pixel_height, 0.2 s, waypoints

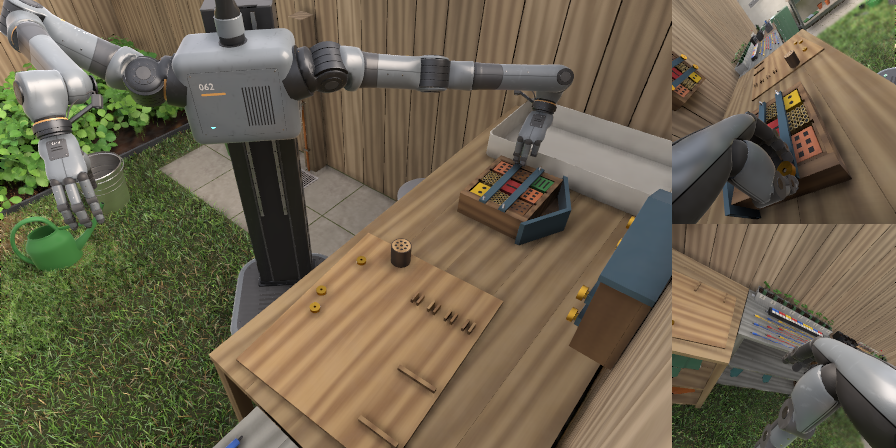R -517 593 727, 1 100 0, 37 0 -93, 96, tips 17 -13 122, 29 106 123, 6 107 125, -18 107 121. L 502 849 1162, -1 100 0, 50 1 87, 17, tips 17 -30 123, 25 -63 124, 6 -64 124, -14 -43 56. Base. Camera 946, -4 68 73, 100 5 0

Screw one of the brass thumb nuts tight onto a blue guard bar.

R091200353t500500500 L521156098500488500501t501500500i500500500m500499500r500500500 B500500500
